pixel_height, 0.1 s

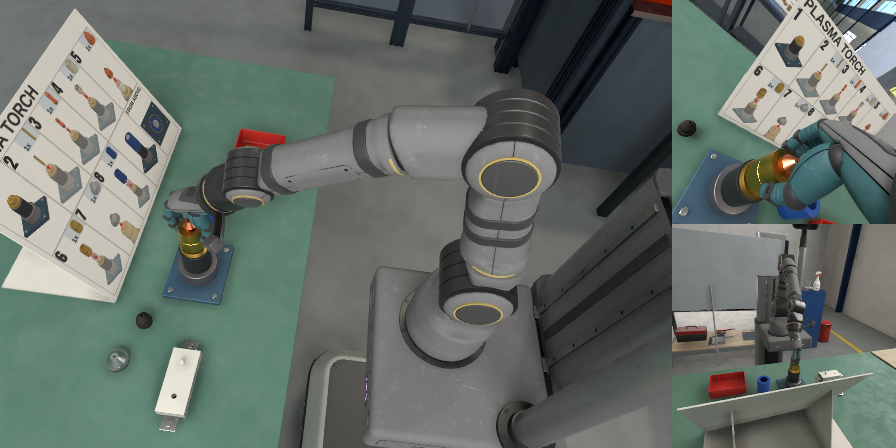R -149 678 431, 1 100 -1, -90 1 44, 32, tips 13 17 104, 17 62 105, 3 61 105. Base. Camera 815, 10 82 56, 99 -12 0

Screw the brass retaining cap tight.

R191231136500549500485t504529490i499479494m501490497 B500500500
